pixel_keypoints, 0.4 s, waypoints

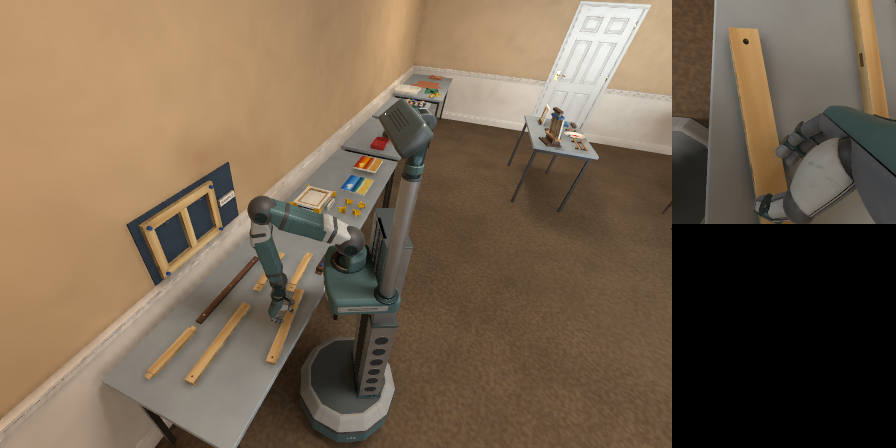R -229 422 1405, 44 53 73, -79 62 3, 47, tips 15 16 125, 21 78 126, 4 78 126. Base. Camera 1268, 4 -79 -61

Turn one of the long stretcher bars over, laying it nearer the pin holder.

R438610520457633495442638509t500494500i500505500m500506500 B500500500
